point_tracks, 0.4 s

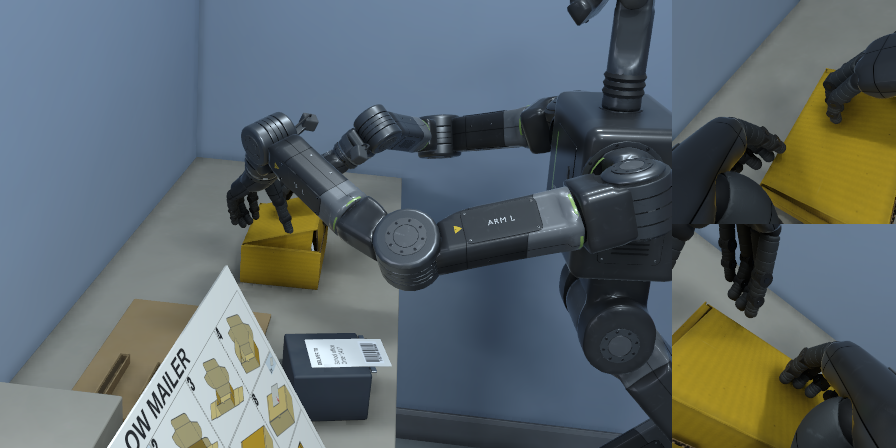R -63 -19 1611, -19 91 38, -97 -22 6, 75, tips 15 2 124, 21 90 125, 4 94 125, -12 91 122, -27 91 109. L -118 -6 1499, 26 82 51, 70 20 -68, 82, tips 15 -2 126, 21 -99 126, 4 -99 125, -13 -97 122, -27 -96 107. Base. Camera 1502, 8 -93 -37
0: (313.9, 155.4, 1.566)
1: (326.7, 218.6, 1.608)
2: (279.2, 207.7, 1.614)
3: (0.015, 0.002, 0.124)
4: (0.021, 0.090, 0.125)
5: (0.004, 0.094, 0.125)
6: (-0.012, 0.091, 0.122)
7: (-0.027, 0.091, 0.109)
10: (248.9, 162.9, 1.437)
11: (288.5, 225.2, 1.464)
12: (251.8, 214.0, 1.533)
13: (0.015, -0.002, 0.126)
14: (0.021, -0.099, 0.126)
15: (0.004, -0.099, 0.125)
16: (-0.013, -0.097, 0.122)
17: (-0.027, -0.096, 0.107)
base: (0.000, 0.000, 0.000)

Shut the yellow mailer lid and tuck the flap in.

0: (313.4, 156.5, 1.567)
1: (326.6, 219.4, 1.610)
2: (280.0, 209.2, 1.615)
4: (0.021, 0.089, 0.125)
5: (0.004, 0.091, 0.125)
6: (-0.012, 0.092, 0.122)
7: (-0.028, 0.090, 0.109)
10: (277.2, 147.5, 1.447)
11: (294.9, 218.4, 1.455)
12: (282.2, 202.5, 1.534)
13: (0.015, -0.005, 0.125)
14: (0.021, -0.090, 0.126)
15: (0.004, -0.086, 0.125)
16: (-0.013, -0.084, 0.122)
17: (-0.028, -0.085, 0.109)
